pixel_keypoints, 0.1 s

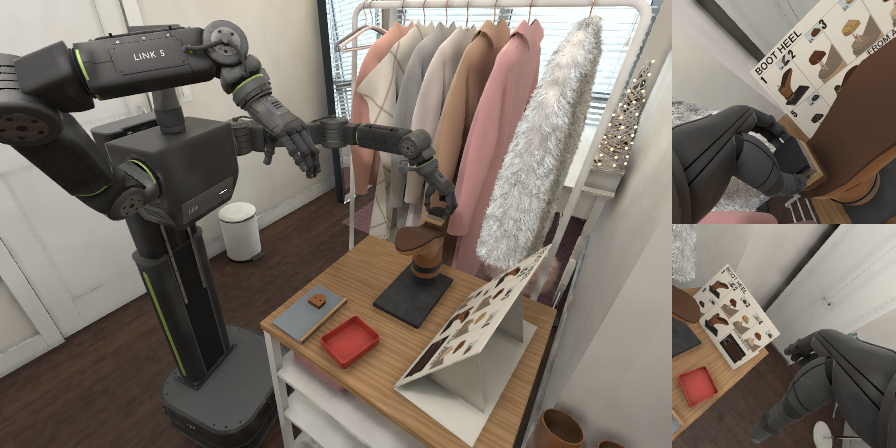R -80 -105 610, 1 85 53, 90 22 -37, 81, tips 13 -10 103, 18 89 104, 3 90 105, -11 90 102, -24 88 86. L 292 -38 995, 2 85 53, -79 -32 52, 40, tips 13 -13 105, 20 -66 106, 5 -65 106, -8 -34 56, -18 -33 50. Base. Camera 761, -1 -85 -53

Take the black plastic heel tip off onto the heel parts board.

R448303500431403500479417500 L606422500593475495607483505t502474492i499514497m499513496r500500498l500500498 B500500500
